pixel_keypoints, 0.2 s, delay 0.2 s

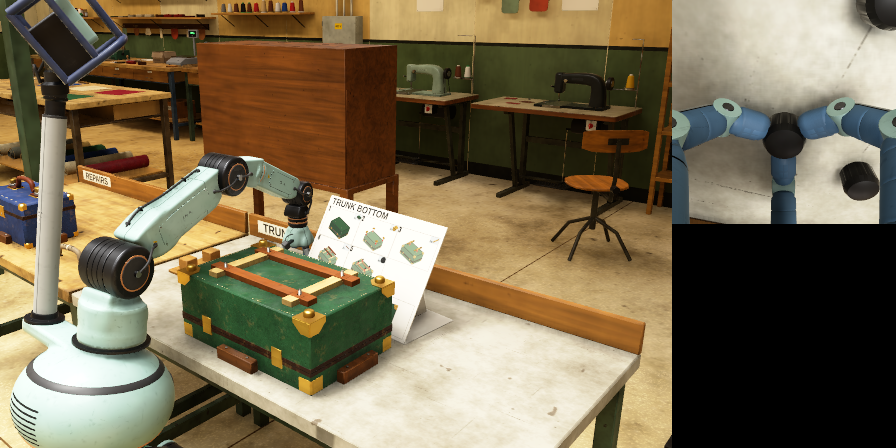R -114 146 2064, 1 95 30, -63 -23 74, 22, tips 0 -19 132, 17 9 132, -16 9 132. Base. Camera 774, -1 -95 -31

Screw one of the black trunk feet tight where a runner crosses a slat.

R459497490463555494459551489t500511493i483491488m516491488 B500500500
